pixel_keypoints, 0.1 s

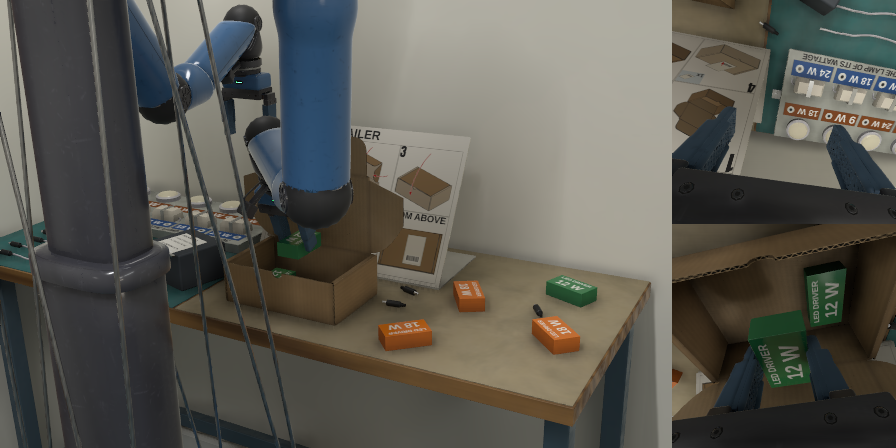R -71 29 1602, 21 79 58, -86 -14 50, 44. L -182 -197 1837, 3 94 33, -86 -14 49, 94. Base. Camera 670, -3 -94 -33

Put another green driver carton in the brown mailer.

R446444499475526500449518499 L410276499392357499435364499 B500500500
